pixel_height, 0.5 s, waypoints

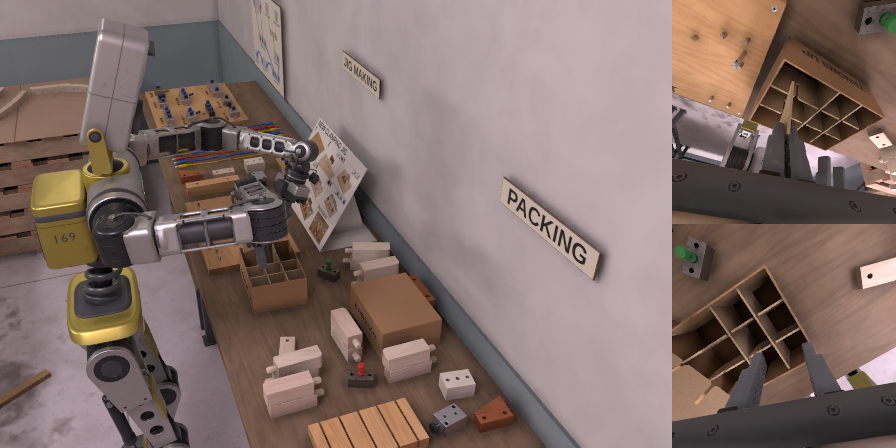R -189 983 1420, 14 99 0, -1 0 -100, 43. L -159 957 1575, -36 90 -25, 57 0 -82, 2. Base. Camera 1136, 0 53 85, 100 0 0

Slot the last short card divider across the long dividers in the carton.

R263258155500502500500 L279225163500500499501 B500500500
